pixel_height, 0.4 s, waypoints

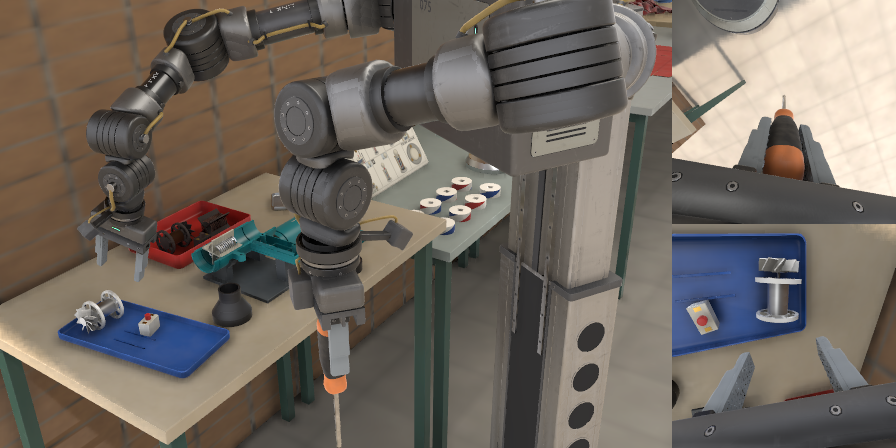R -434 681 1248, -26 95 19, -91 -31 29, 69. L -23 518 718, 0 100 1, 23 1 -97, 29. Base. Camera 791, -2 44 90, 100 4 0

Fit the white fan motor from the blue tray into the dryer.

R097278099492529508500 L335353273500500500471 B500500500
